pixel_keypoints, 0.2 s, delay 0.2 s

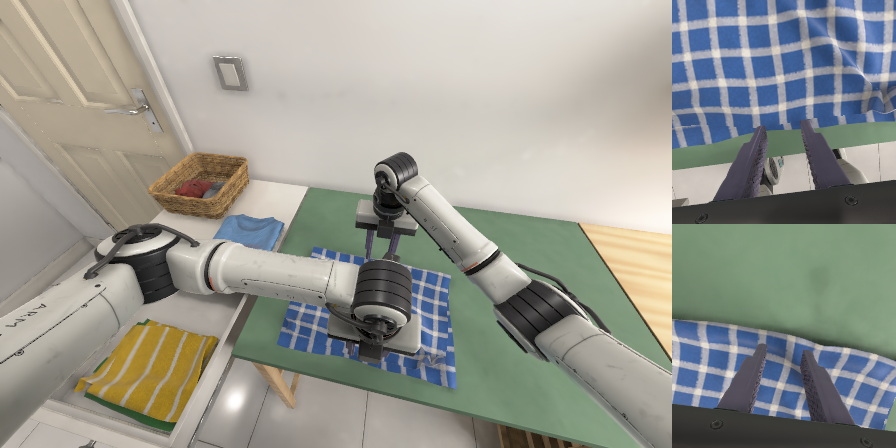R 112 81 638, 1 67 74, 98 14 -15, 42. L 57 244 473, 2 64 77, 98 15 -15, 41. Base. Head 0 45. Camera 1341, 0 -71 -71

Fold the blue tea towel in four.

R548509545530550535553555536 L533668556543695552513684551 B500500500 E500500
